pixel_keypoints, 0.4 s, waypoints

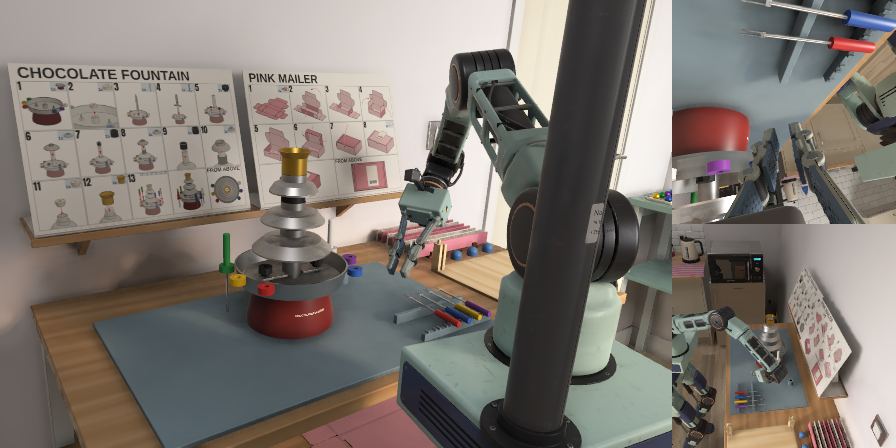R 128 82 1105, -40 80 -44, 87 19 -45, 17. Base. Camera 1358, 5 -95 -29

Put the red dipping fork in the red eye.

R601500460588587479607590492 B500500500
